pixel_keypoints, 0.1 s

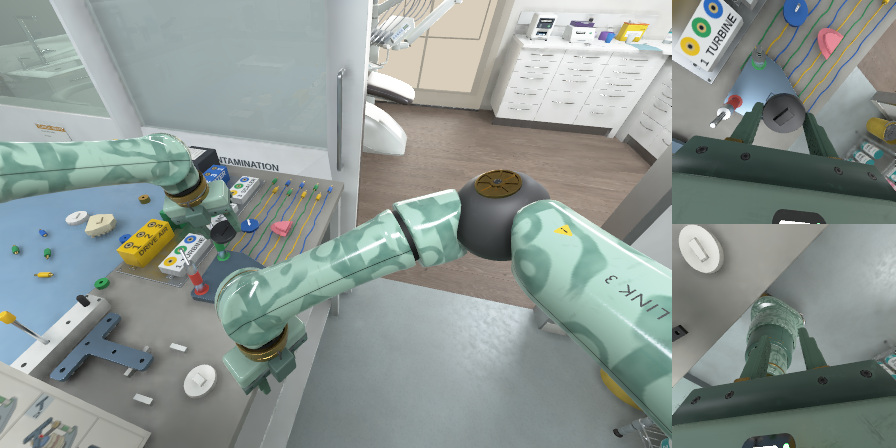R -99 251 480, 0 75 66, 69 -48 54, 40. L -250 11 628, 11 55 83, 97 -24 3, 56. Base. Head 0 42. Camera 607, 0 -74 -67

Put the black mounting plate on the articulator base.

R429671500 L374476590407527567376542541 B500500500
